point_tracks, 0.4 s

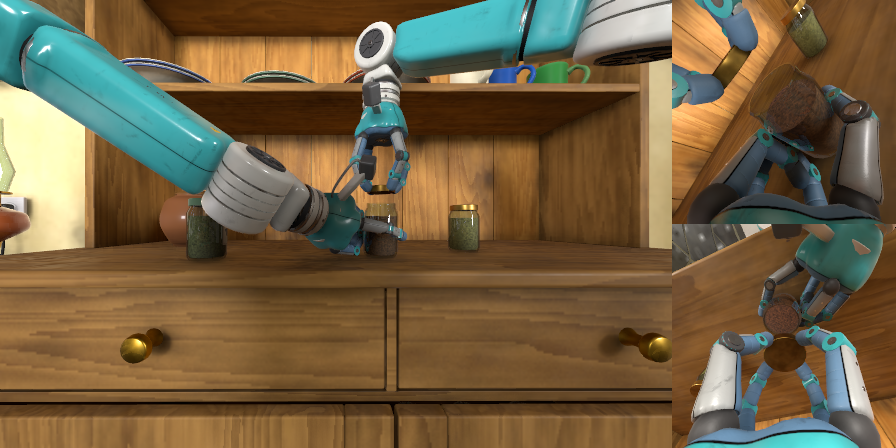R 75 -63 386, 0 100 -1, -44 1 90, 39, tips 0 -24 122, 26 0 123, 0 28 122, -27 0 122. L 53 18 387, 65 25 72, 74 -2 -67, 43, tips 0 56 125, -18 0 76, 0 0 116, 11 0 98. Head -3 0. Camera 910, 0 -100 0
0: (380.0, 112.2, 0.387)
1: (392.3, 181.9, 0.360)
2: (370.1, 187.4, 0.413)
3: (0.000, -0.024, 0.122)
4: (0.026, 0.000, 0.123)
5: (0.000, 0.028, 0.122)
6: (-0.027, 0.000, 0.122)
10: (315.2, 213.8, 0.301)
11: (383.6, 234.1, 0.366)
12: (351.8, 233.5, 0.408)
13: (0.000, 0.056, 0.125)
14: (-0.018, 0.000, 0.076)
15: (0.000, 0.000, 0.116)
16: (0.011, 0.000, 0.098)
head: (-0.046, -0.001)

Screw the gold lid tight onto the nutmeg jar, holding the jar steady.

0: (380.0, 110.7, 0.380)
1: (389.2, 182.5, 0.359)
2: (372.4, 186.7, 0.399)
3: (0.000, 0.007, 0.103)
4: (-0.015, 0.000, 0.092)
5: (0.002, -0.014, 0.093)
6: (0.014, 0.000, 0.094)
10: (315.2, 214.2, 0.301)
11: (379.5, 234.3, 0.371)
12: (355.2, 233.8, 0.403)
13: (0.000, 0.020, 0.121)
14: (-0.017, 0.000, 0.079)
15: (0.000, 0.016, 0.103)
16: (0.011, 0.000, 0.097)
head: (-0.046, 0.000)
